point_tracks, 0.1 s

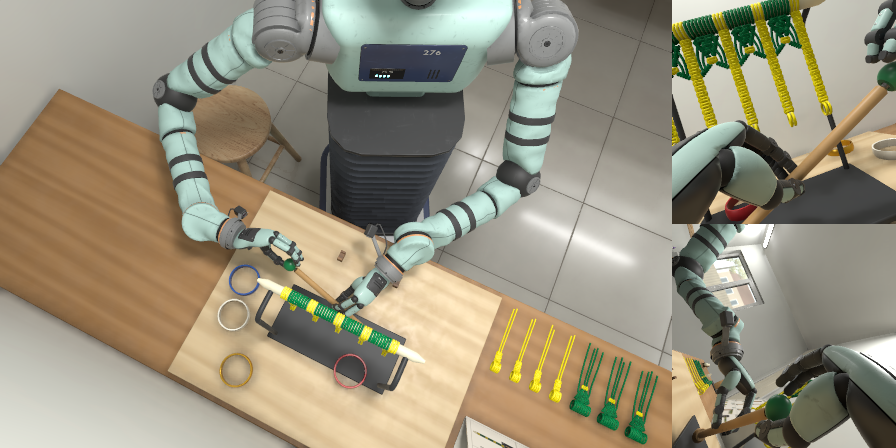R -92 75 970, 68 67 31, 60 -26 -75, 39, tips 13 14 104, 18 65 105, 4 65 105. L 6 168 1007, -68 43 59, 26 -61 74, 7, tips 13 -30 104, 18 -50 105, 4 -50 105. Base. Camera 1895, 0 -30 -95
0: (246.1, 220.7, 0.932)
1: (282.0, 263.1, 0.992)
2: (297.5, 257.2, 0.947)
3: (0.013, 0.014, 0.104)
4: (0.018, 0.065, 0.105)
5: (0.004, 0.065, 0.105)
10: (379.6, 282.2, 0.936)
11: (339.4, 298.0, 1.017)
12: (336.1, 307.4, 0.997)
13: (0.013, -0.030, 0.104)
14: (0.018, -0.050, 0.105)
15: (0.004, -0.050, 0.105)
base: (0.000, 0.000, 0.000)

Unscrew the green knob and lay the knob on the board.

0: (246.4, 220.9, 0.925)
1: (282.1, 261.1, 0.992)
2: (296.5, 259.5, 0.944)
10: (379.7, 282.3, 0.936)
11: (339.0, 299.2, 1.015)
12: (336.6, 306.2, 1.000)
13: (0.015, -0.044, 0.099)
14: (0.017, -0.042, 0.103)
15: (0.004, -0.045, 0.103)
